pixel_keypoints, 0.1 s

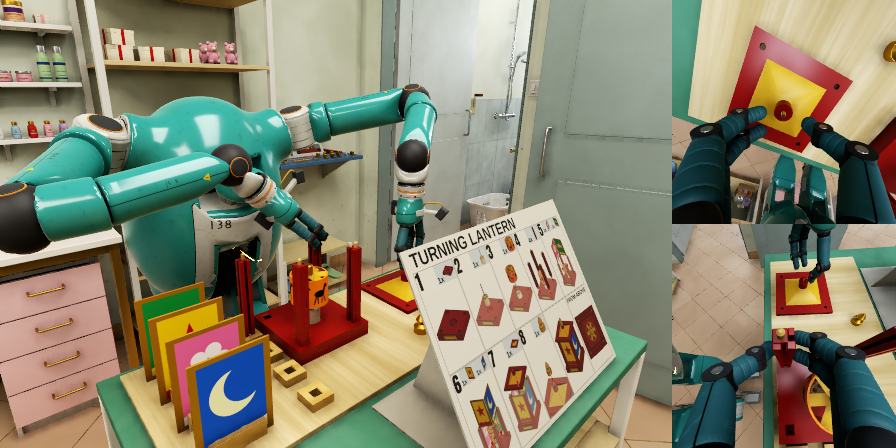R -47 29 854, 56 55 62, 62 22 -75, 15, tips 0 -16 145, 12 16 146, -12 16 146. L 164 79 964, 1 95 30, -48 27 -83, 38, tips 0 28 145, 12 -27 147, -12 -27 146. Base. Camera 459, -1 -95 -30

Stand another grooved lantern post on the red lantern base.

R438473502473522496479525509t500511496i500491497m500492497 L572475500567555503574545497t500500500i500500500m500500500 B500500500
